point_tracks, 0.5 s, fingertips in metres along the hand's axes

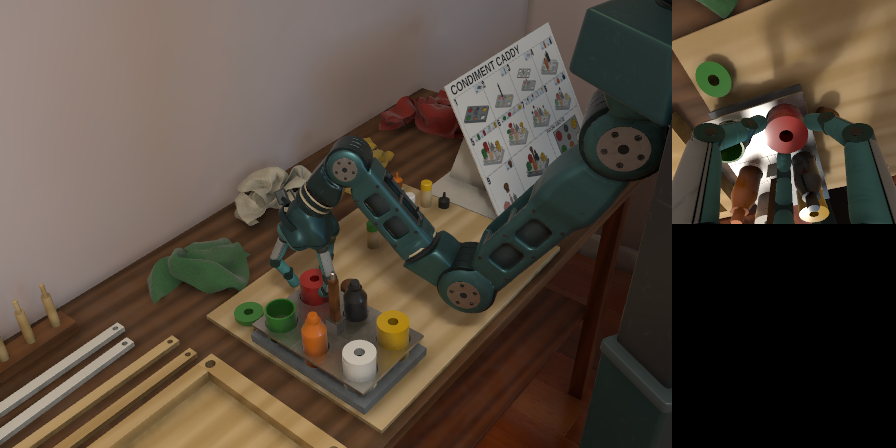R -39 93 1233, 5 80 60, 100 -6 -1, 49, tips 0 -32 152, 30 17 152, -28 16 152. Base. Camera 887, -5 -81 -59
0: (307.2, 221.5, 1.161)
1: (292.2, 278.7, 1.233)
2: (332.7, 276.4, 1.233)
3 thumb: (0.000, -0.032, 0.152)
4 index: (0.030, 0.017, 0.152)
5 middle: (-0.028, 0.016, 0.152)
base: (0.000, 0.000, 0.000)

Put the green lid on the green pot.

0: (295.0, 209.1, 1.147)
1: (274.5, 271.8, 1.211)
2: (326.4, 262.4, 1.225)
3 thumb: (0.000, -0.043, 0.153)
4 index: (0.039, 0.022, 0.152)
5 middle: (-0.037, 0.021, 0.153)
